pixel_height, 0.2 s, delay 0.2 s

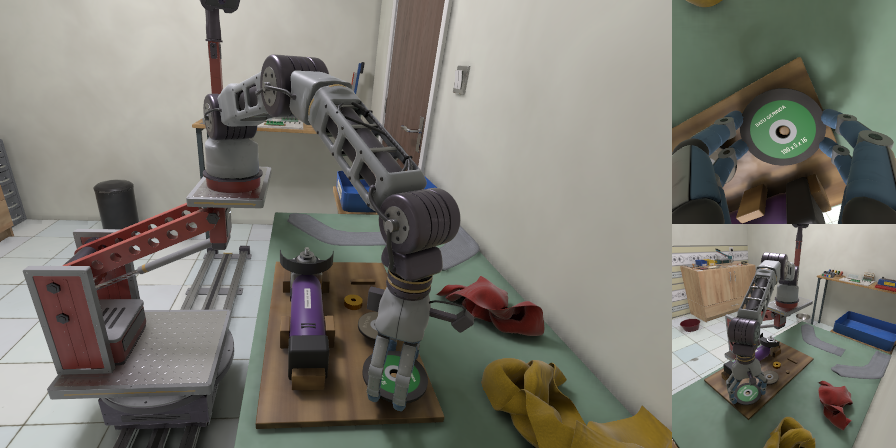R 117 425 413, 1 100 -2, -36 -2 -93, 86, tips 19 -52 147, 18 49 147, -18 50 147, -18 -51 146. Camera 469, 3 41 91, 100 -6 0

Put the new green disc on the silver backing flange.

R388324113499497500485t500513500i500477499m500478499r500527498
